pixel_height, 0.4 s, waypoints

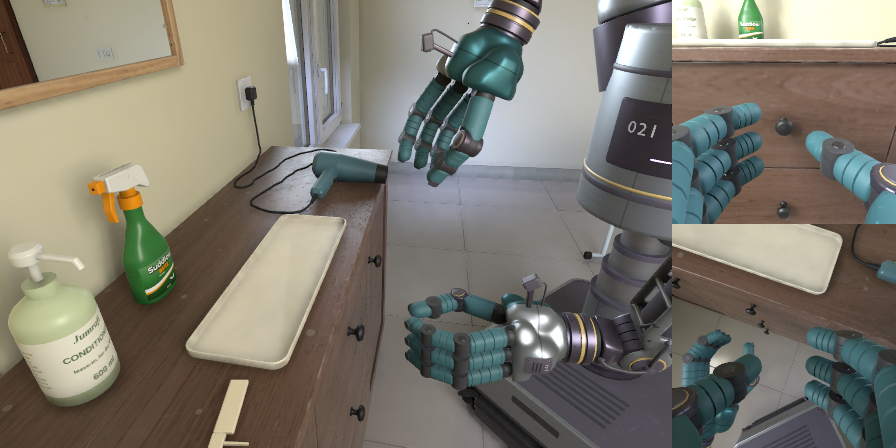R 165 262 717, -44 90 -5, -12 -1 99, 53, tips 0 -42 232, 37 39 235, 0 39 234, -37 39 235. L 139 525 574, -97 5 22, 22 0 98, 52, tips 0 41 232, 37 -39 234, 0 -39 235, -37 -38 235. Camera 645, -2 47 88, 100 4 0

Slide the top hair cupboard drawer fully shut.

R430161383500500500501t500500500i500500500m500500500r500499500 L420325121500500500501t500500500i500500500m500500500r500500500
